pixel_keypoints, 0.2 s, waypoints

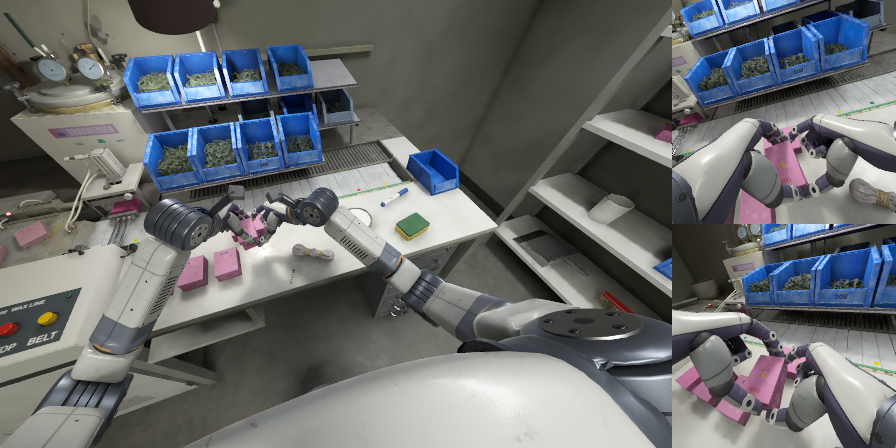R -218 23 621, -64 70 32, -44 -68 59, 43, tips 14 9 124, 23 90 125, 6 44 69, -10 40 61, -21 40 55. L -236 13 596, 33 46 82, 48 67 -57, 67, tips 14 -6 125, 23 -88 125, 6 -89 125, -10 -43 56, -22 -42 51. Base. Camera 1330, 0 -65 -76

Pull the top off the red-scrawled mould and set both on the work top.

R445464499423520507418502492t505547487i497448486m500500497r500500498l500500498 L372465481411517490405488478t505451487i499528496m500524495r500500500l500500500
